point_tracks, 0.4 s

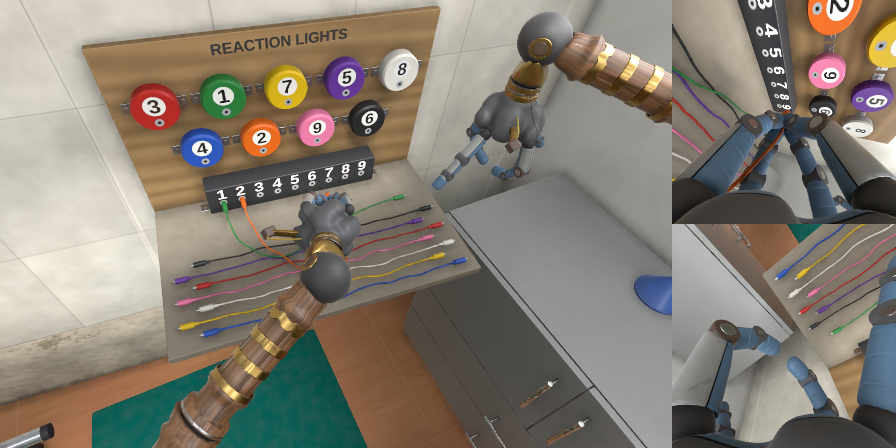R 332 -122 887, -4 64 76, -49 -68 55, 20, tips 0 -19 163, 144 0 159, 0 20 163, -146 0 157. L -21 -43 898, -2 -45 89, -66 -67 -35, 1, tips 0 9 179, 9 0 180, 0 -12 180, -12 0 180. Base. Camera 821, 4 -64 -77
0: (507.7, 120.8, 0.795)
1: (494.1, 172.6, 0.876)
2: (481.5, 161.6, 0.897)
3: (0.000, -0.019, 0.163)
4: (0.144, 0.000, 0.159)
5: (0.000, 0.020, 0.163)
6: (-0.146, 0.000, 0.157)
10: (325.2, 228.9, 0.791)
11: (322.3, 200.3, 0.895)
12: (328.7, 206.9, 0.902)
13: (0.000, 0.009, 0.179)
14: (0.009, 0.000, 0.180)
15: (0.000, -0.012, 0.180)
16: (-0.012, 0.000, 0.180)
base: (0.000, 0.000, 0.000)

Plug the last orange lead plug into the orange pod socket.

0: (507.9, 121.0, 0.795)
1: (494.2, 172.7, 0.876)
2: (481.5, 161.7, 0.897)
3: (0.000, -0.019, 0.162)
4: (0.146, 0.000, 0.157)
5: (0.000, 0.019, 0.163)
6: (-0.145, 0.000, 0.158)
10: (304.9, 239.6, 0.800)
11: (290.5, 205.5, 0.890)
12: (297.3, 209.9, 0.901)
13: (0.000, -0.001, 0.173)
14: (-0.005, 0.000, 0.172)
15: (0.000, 0.003, 0.172)
16: (0.002, 0.000, 0.172)
